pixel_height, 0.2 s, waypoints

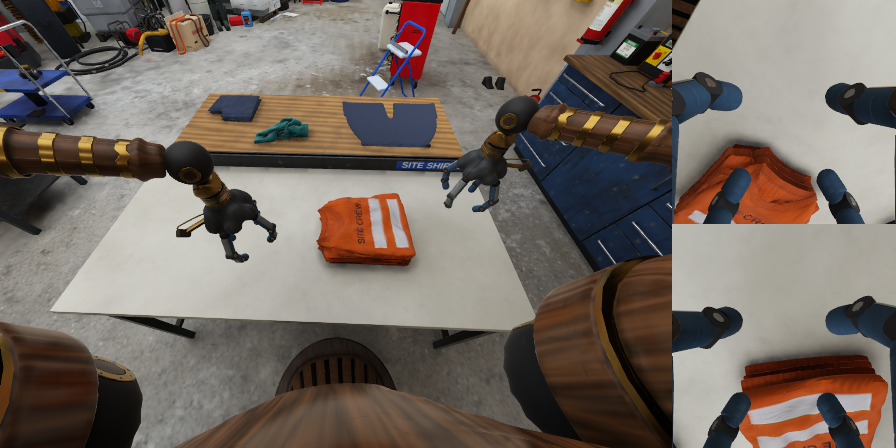R 426 570 514, 0 100 0, -82 0 -57, 100, tips 0 -60 179, 60 0 179, 0 60 179, -60 0 179. L -254 568 348, 10 99 2, -99 10 9, 99, tips 0 60 179, 60 0 179, 0 -59 179, -60 0 178. Base. Head -5 55. Camera 798, 0 82 57, 100 0 0

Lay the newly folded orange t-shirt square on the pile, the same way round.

done
